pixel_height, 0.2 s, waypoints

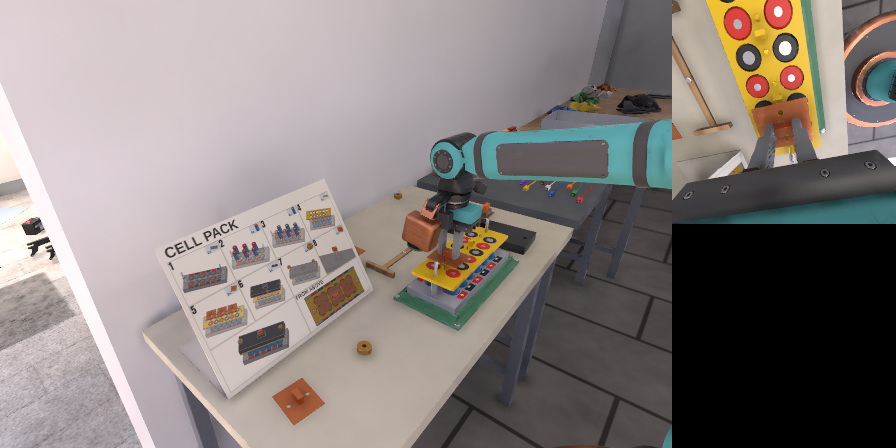R 233 480 762, 1 100 0, 73 0 -68, 23. Base. Camera 605, -2 46 89, 100 5 0

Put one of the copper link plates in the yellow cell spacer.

R448250123500500500477 B500500500
